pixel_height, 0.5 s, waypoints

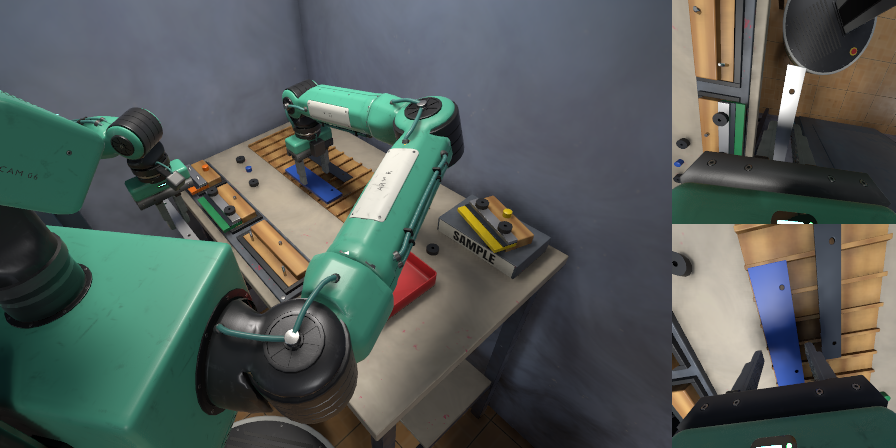R -110 603 840, 0 100 0, 79 0 62, 61. L -386 534 613, 0 100 0, -78 0 -62, 21. Base. Camera 652, -6 68 73, 100 9 0

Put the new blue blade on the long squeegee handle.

R315180024500501500493 L177218118500501501491 B500500500
